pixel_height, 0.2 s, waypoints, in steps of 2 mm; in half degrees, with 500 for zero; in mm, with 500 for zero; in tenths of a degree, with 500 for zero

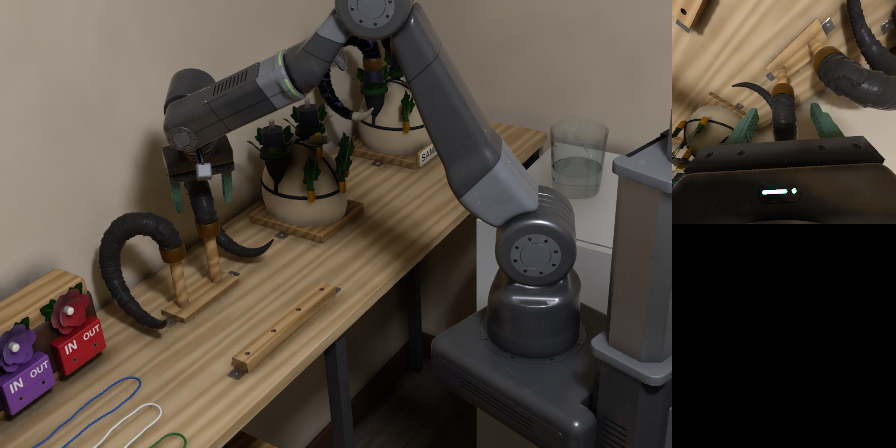R -291 743 1407, -10 96 28, -94 0 -33, 75. Base. Camera 1796, -4 50 87, 100 8 0

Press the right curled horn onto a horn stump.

R202207518500501501500 B500500500
